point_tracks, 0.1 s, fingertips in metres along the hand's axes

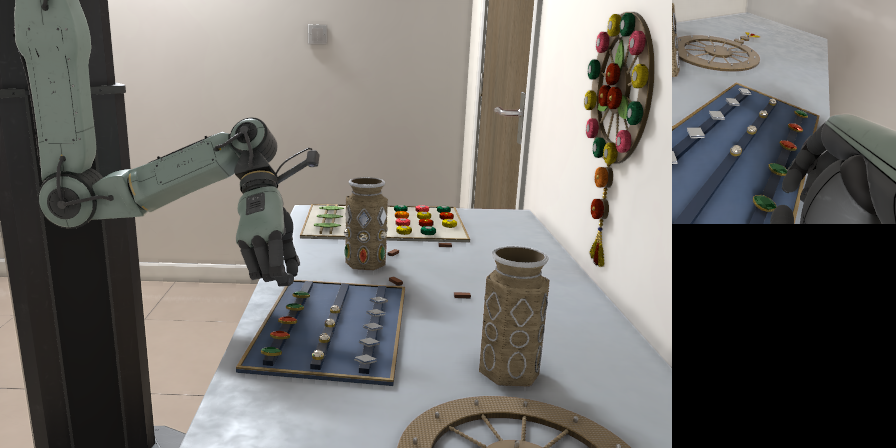R -76 97 1050, 31 92 23, -16 29 -94, 6, tips 22 38 128, 24 74 130, 8 52 90, -13 49 80. Camera 431, 1 -96 -29
0: (265.6, 214.5, 1.022)
1: (291.5, 277.7, 1.062)
2: (288.1, 283.6, 1.038)
3 thumb: (0.022, 0.038, 0.128)
4 index: (0.024, 0.074, 0.130)
5 middle: (0.008, 0.052, 0.090)
6 ring: (-0.013, 0.049, 0.080)

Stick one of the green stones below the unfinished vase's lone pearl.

0: (269.0, 216.2, 1.020)
1: (294.8, 279.5, 1.060)
2: (291.4, 285.5, 1.035)
3 thumb: (0.023, 0.038, 0.128)
4 index: (0.023, 0.073, 0.131)
6 ring: (-0.014, 0.049, 0.079)
